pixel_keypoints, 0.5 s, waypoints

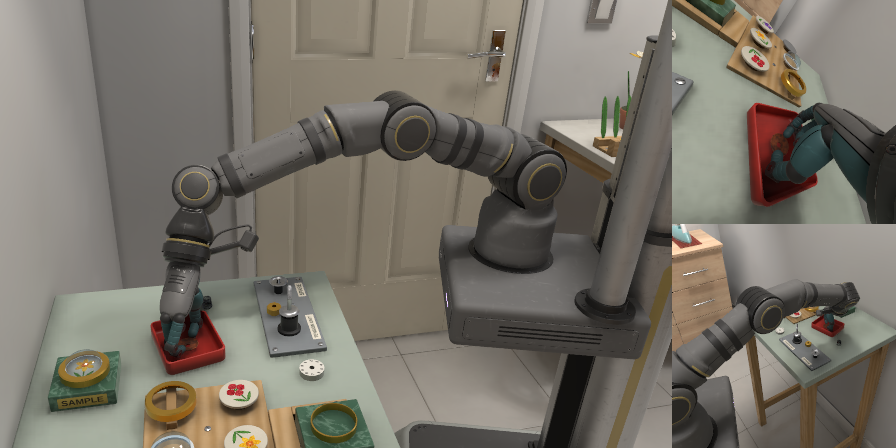R -207 169 852, -1 90 45, -24 43 -87, 13, tips 14 21 91, 15 56 92, 5 37 55. Base. Camera 1368, 4 -89 -45

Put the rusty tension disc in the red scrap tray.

R341570500357669503344693498t500499500i500502500m500500500 B500500500
